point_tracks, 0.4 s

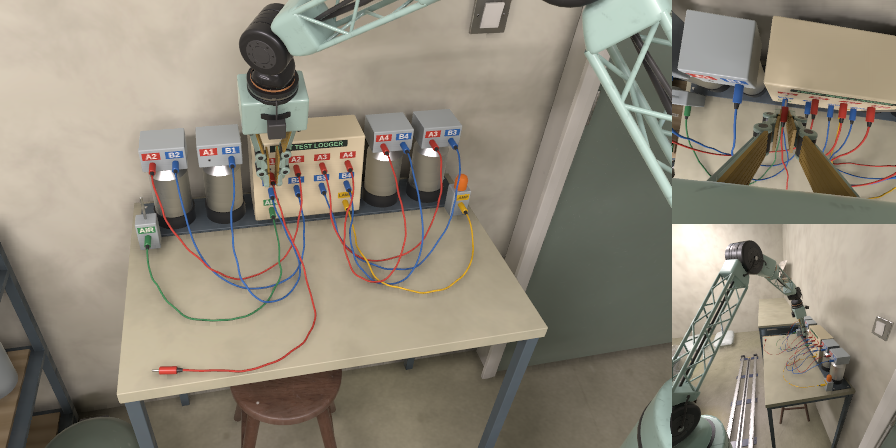R -133 -105 1185, -9 57 82, 98 -11 19, 12. Base. Camera 847, 4 -77 -63
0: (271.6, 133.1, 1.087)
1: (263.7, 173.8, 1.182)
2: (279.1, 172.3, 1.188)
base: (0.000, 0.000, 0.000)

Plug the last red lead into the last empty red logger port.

0: (270.7, 128.1, 1.101)
1: (265.5, 168.5, 1.197)
2: (274.9, 167.7, 1.201)
